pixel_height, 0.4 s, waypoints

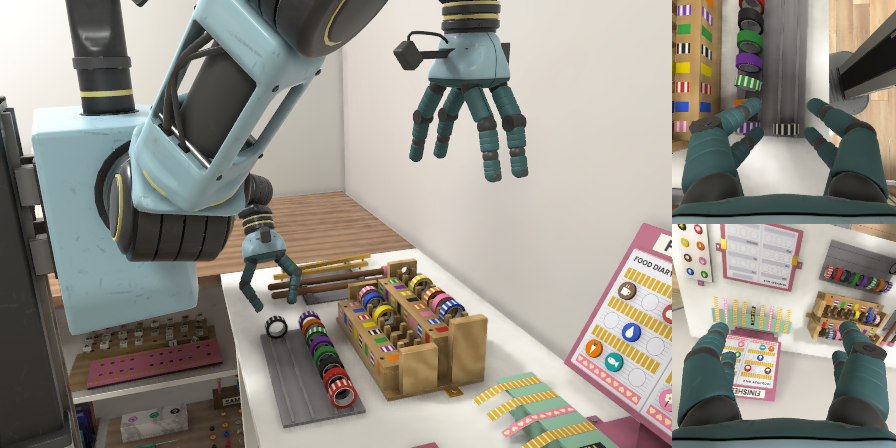R 142 116 604, 0 100 0, -47 0 88, 112, tips 19 -66 131, 19 66 131, -19 66 131, -19 -66 131. L -128 441 927, 21 86 -46, -96 8 -28, 47, tips 19 32 131, 19 -31 131, -19 -32 131, -19 32 131. Base. Camera 532, -1 30 95, 100 3 0

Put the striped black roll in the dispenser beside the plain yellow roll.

R463156416500500500500 L275318052501500500501t500500500i500500500m500500500r500500500
